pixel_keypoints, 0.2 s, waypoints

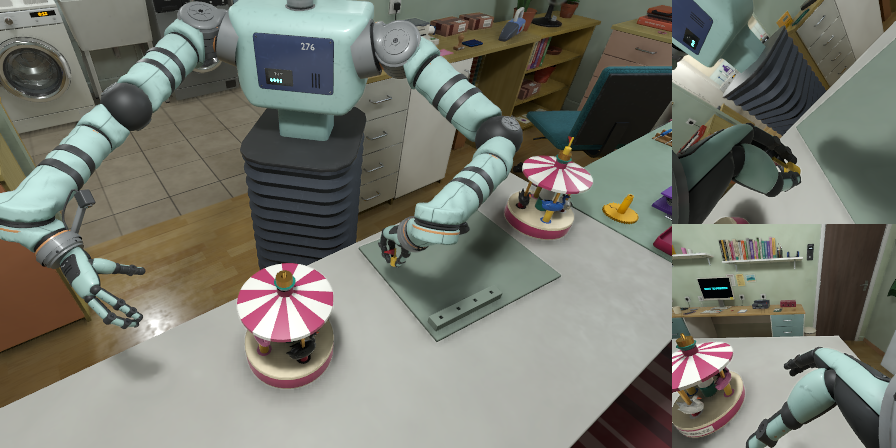R -324 113 648, 67 40 63, 27 66 -70, 81, tips 13 -11 103, 18 89 104, 3 90 106. L 124 75 844, 1 76 65, 58 53 -62, 7, tips 13 -29 104, 21 -49 106, 5 -49 105. Base. Camera 711, 2 -76 -65

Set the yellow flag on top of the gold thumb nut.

R220566500304570498299638503t500500500i500500500m499500500 L547479448546552457539545450t500494498i499504499m500502499 B500500500
